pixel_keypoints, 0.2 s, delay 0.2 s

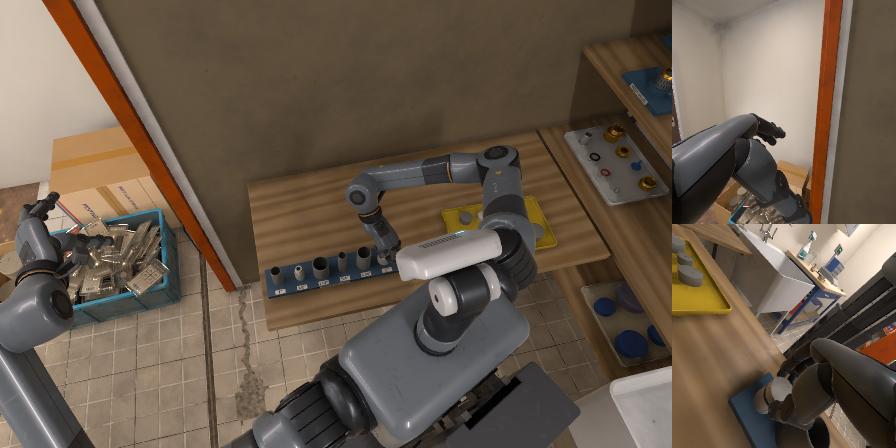R 146 75 1262, 2 51 86, 59 69 -42, 32, tips 17 22 123, 26 70 125, 6 70 124, -14 42 57. L -452 -3 753, 14 -28 95, 81 58 5, 96, tips 17 13 122, 29 -106 123, 6 -107 125, -18 -107 121. Camera 1208, -2 -51 -86

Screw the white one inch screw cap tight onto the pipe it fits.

R553507500550529498548545501t503534488i499483495m500485495r500500500 L186530499271525499215468499
